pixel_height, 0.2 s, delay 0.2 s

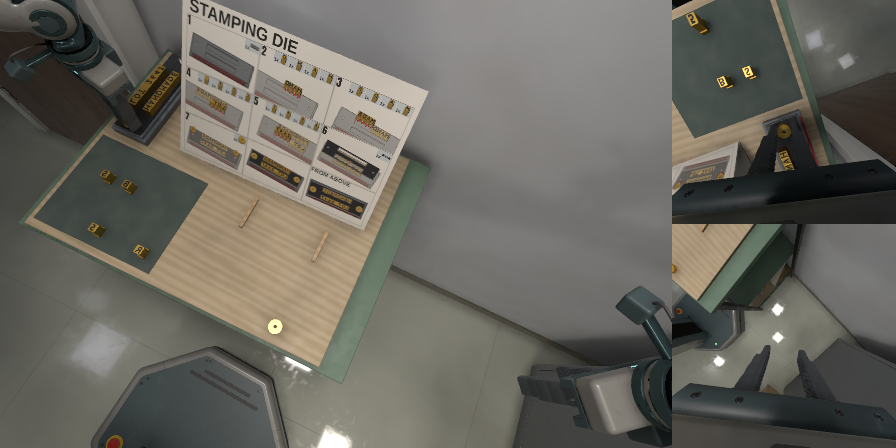R 344 511 -32, 0 100 1, 98 0 18, 50. L -355 659 449, 0 100 0, -80 0 60, 23. Base. Camera 717, 10 94 34, 99 -10 0

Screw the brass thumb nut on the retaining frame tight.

R547380206 L127118057500532500477 B500500500
